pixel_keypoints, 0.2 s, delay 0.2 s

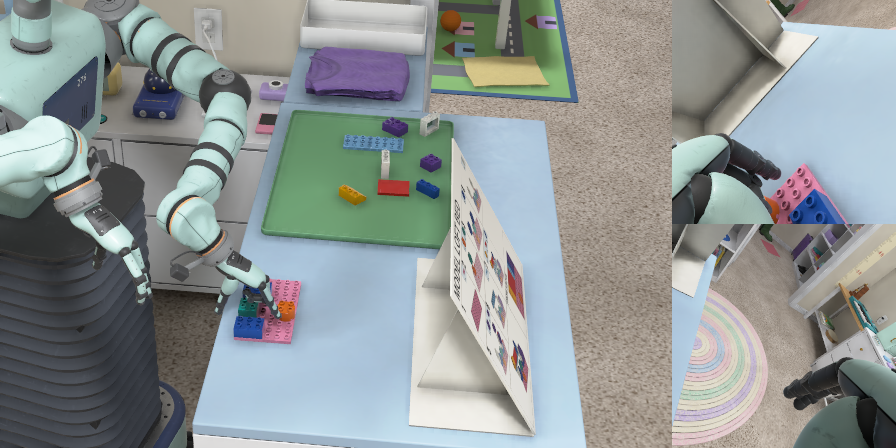R -298 75 1471, -3 81 59, 77 40 -51, 81, tips 13 -10 103, 18 89 104, 3 90 105. L -144 145 1757, -2 81 59, -100 -6 5, 60, tips 13 11 103, 13 -88 104, 5 -36 64. Base. Camera 1204, 3 -81 -59

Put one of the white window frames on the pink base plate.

R277474500t500500500 L420515506403599505441602506t500488501i500507501m500500498 B500500500
